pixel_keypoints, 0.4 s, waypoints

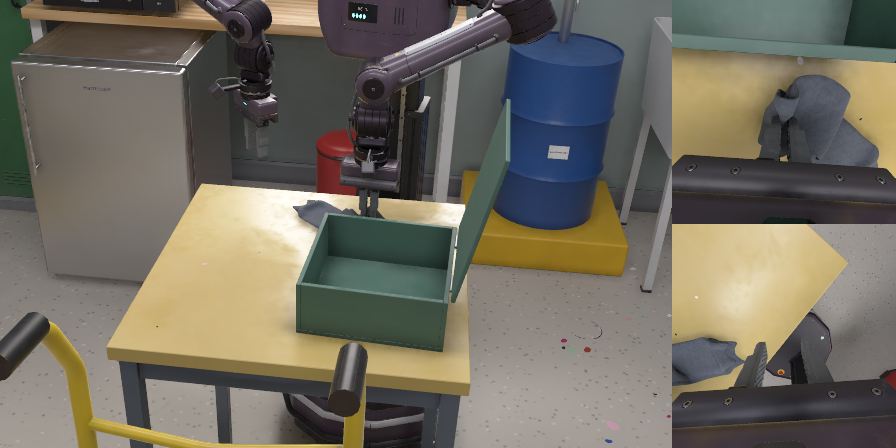R -172 -166 1786, -2 87 49, -56 -42 72, 39. L 64 -16 1641, -3 87 50, -98 -13 16, 7. Base. Camera 862, 3 -87 -50

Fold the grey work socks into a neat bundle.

R419307500427392500414378500 L550428502530505504563511500 B500500500
